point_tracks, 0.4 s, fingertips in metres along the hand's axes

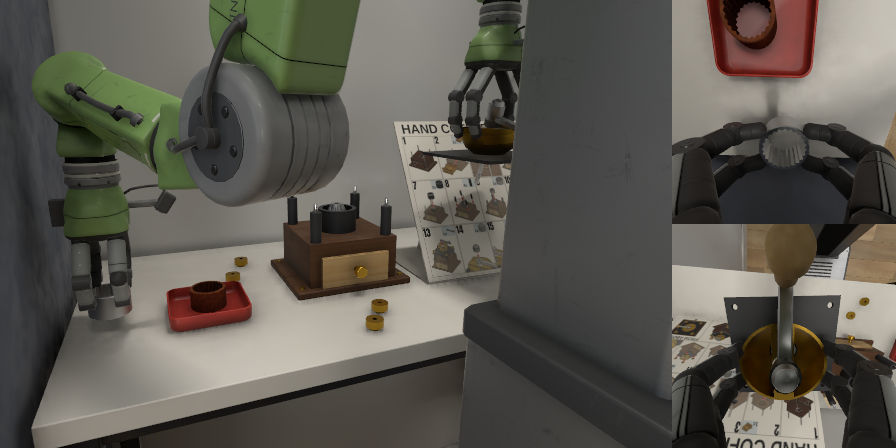R 243 -150 703, 0 97 25, -88 11 -46, 79, tips 19 -48 147, 18 46 147, -18 46 147, -18 -48 147. L -289 98 570, 0 97 25, 38 23 -90, 35, tips 19 26 130, 18 -25 130, -18 -25 130, -18 26 130. Base. Camera 287, 0 -97 -25
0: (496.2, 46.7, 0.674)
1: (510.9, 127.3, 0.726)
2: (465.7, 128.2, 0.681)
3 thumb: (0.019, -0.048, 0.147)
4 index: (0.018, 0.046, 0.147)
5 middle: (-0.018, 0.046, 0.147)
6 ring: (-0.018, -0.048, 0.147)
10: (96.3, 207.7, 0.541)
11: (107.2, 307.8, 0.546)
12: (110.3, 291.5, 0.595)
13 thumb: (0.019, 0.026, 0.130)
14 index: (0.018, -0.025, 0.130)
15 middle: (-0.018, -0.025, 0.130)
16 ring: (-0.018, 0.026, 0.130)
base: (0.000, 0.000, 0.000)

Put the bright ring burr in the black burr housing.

0: (496.4, 45.2, 0.673)
1: (507.9, 126.1, 0.722)
2: (469.5, 126.8, 0.684)
3 thumb: (0.019, -0.030, 0.146)
4 index: (0.020, 0.014, 0.142)
5 middle: (-0.016, 0.014, 0.141)
6 ring: (-0.016, -0.014, 0.141)
10: (153.8, 182.8, 0.583)
11: (163.3, 274.0, 0.595)
12: (162.3, 264.6, 0.631)
13 thumb: (0.018, 0.014, 0.125)
14 index: (0.018, -0.006, 0.120)
15 middle: (-0.018, -0.007, 0.121)
16 ring: (-0.018, 0.007, 0.120)
